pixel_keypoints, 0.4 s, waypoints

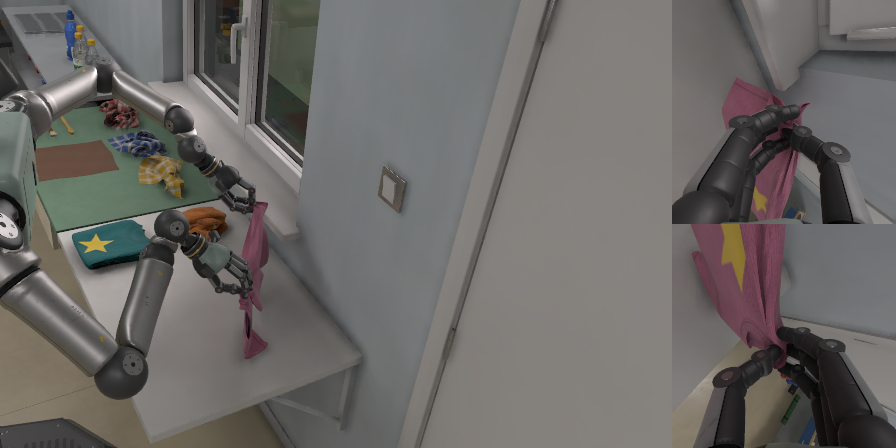R -221 151 1566, 62 62 48, 78 -54 -31, 3, tips 0 -12 144, 23 2 145, 0 8 148, -23 -3 145. L -245 -55 1870, 61 63 48, 79 -54 -30, 0, tips 0 6 143, 23 8 140, 0 -11 148, -23 2 144. Base. Camera 2049, 12 -82 -55

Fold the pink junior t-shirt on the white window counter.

R358562510391609508395605509t500524487i500490494m500483491r500490494 L375442509407480508401486508t500479486i500500501m500520491r500508496
